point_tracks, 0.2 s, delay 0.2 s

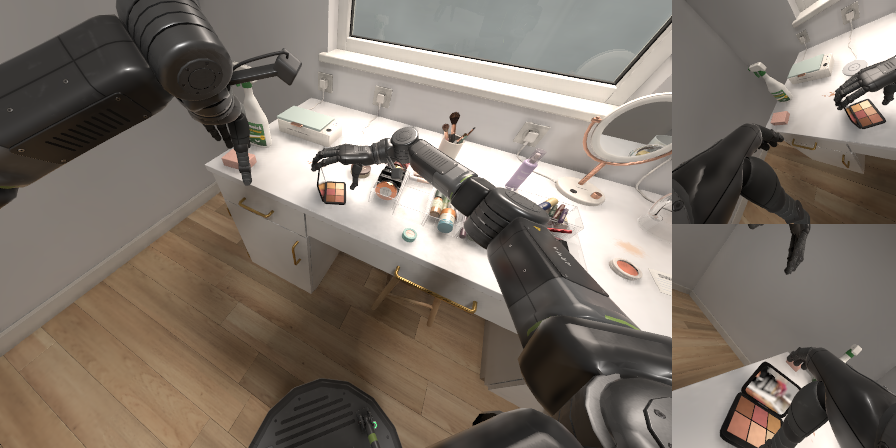R -7 -140 687, -53 48 70, -85 -36 -39, 96, tips 15 -21 118, 21 114 119, 4 116 120, -13 116 116, -28 113 96. L -172 -123 427, -5 64 76, 29 74 -61, 96, tips 15 12 123, 21 -106 124, 4 -106 125, -13 -107 122, -28 -104 102. Camera 506, 5 -64 -76
0: (356.1, 149.0, 0.604)
1: (348.3, 185.2, 0.710)
2: (315.9, 168.3, 0.665)
3: (0.015, -0.021, 0.118)
4: (0.021, 0.114, 0.119)
5: (0.004, 0.116, 0.120)
6: (-0.013, 0.116, 0.116)
7: (-0.028, 0.113, 0.096)
10: (223.2, 88.3, 0.336)
11: (245.6, 177.1, 0.392)
12: (242.6, 142.1, 0.462)
13: (0.015, 0.012, 0.123)
14: (0.021, -0.106, 0.124)
15: (0.004, -0.106, 0.125)
16: (-0.013, -0.107, 0.122)
17: (-0.028, -0.104, 0.102)

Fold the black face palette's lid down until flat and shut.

0: (352.3, 157.3, 0.624)
1: (345.3, 191.3, 0.731)
2: (313.6, 175.4, 0.685)
3: (0.015, -0.022, 0.118)
5: (0.004, 0.116, 0.121)
7: (-0.029, 0.113, 0.096)
10: (222.9, 88.3, 0.336)
11: (245.5, 177.0, 0.392)
12: (242.5, 142.0, 0.462)
